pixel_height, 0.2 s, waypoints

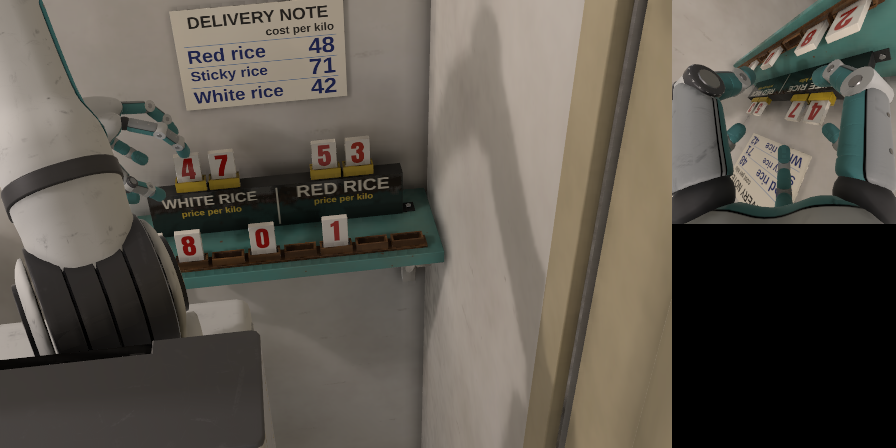R -301 704 1053, 64 74 22, -17 -14 98, 102, tips 0 -59 147, 56 -18 147, 34 47 147, -34 48 147, -56 -18 147. Camera 898, -3 62 79, 100 5 0

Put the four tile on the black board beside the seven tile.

R149181201500501500504t500498500i502500500m501502500r499502500l498500500
